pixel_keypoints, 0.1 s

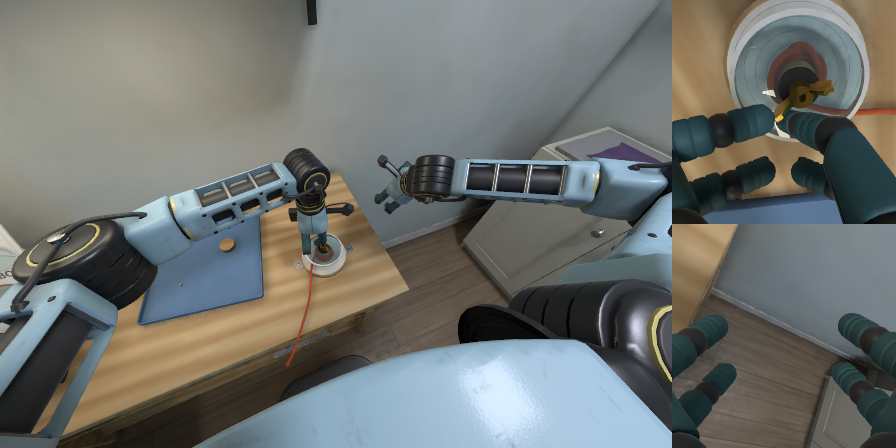R 156 -96 622, -8 -6 100, 64 -77 1, 66, tips 19 -41 126, 19 41 125, -19 41 125, -19 -41 126. L -51 42 576, 1 60 80, 8 80 -60, 0, tips 1 2 133, 19 -13 106, -19 -13 106, -19 12 105. Base. Camera 553, 0 -60 -80

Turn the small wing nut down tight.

R572439500544467500566428500t500500500i500501500m500500500r500500500 L483473509486523509486514508t500496499i500500499m500500500r500500500 B500500500
